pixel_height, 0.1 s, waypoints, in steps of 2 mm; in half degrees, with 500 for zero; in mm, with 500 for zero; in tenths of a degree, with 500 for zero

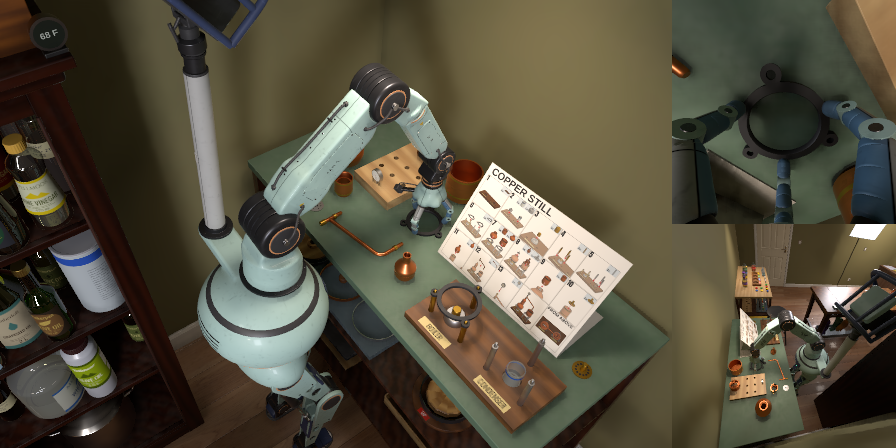R 267 1278 1139, 0 100 0, 60 0 80, 96, tips 0 -56 147, 49 28 146, -49 28 146. Base. Camera 2157, 0 75 66, 100 0 0

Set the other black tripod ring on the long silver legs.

R424218438500500500483t500507501i498500500m502500500
